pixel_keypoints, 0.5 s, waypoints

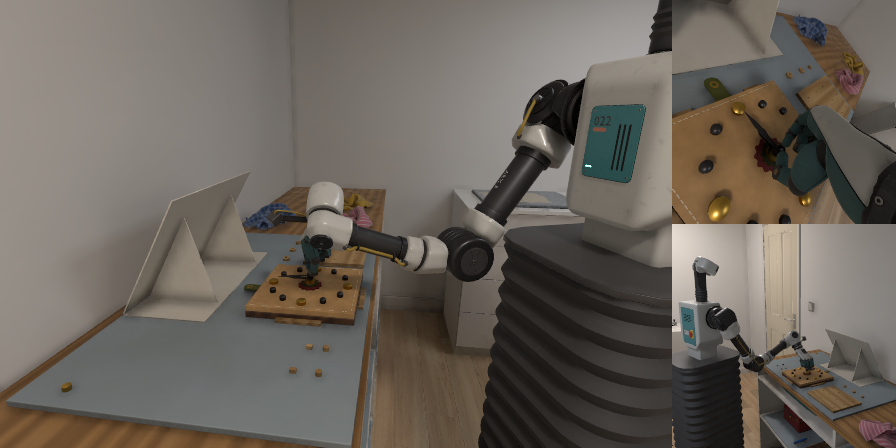R -59 120 887, 1 96 27, -24 -26 93, 1, tips 18 35 106, 18 57 108, 6 44 74, -10 40 66, -21 39 60. Base. Camera 434, 0 -96 -28

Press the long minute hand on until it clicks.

R473506502475578506475574498t500504498i500496498m500500499r500500499l500500499 B500501500
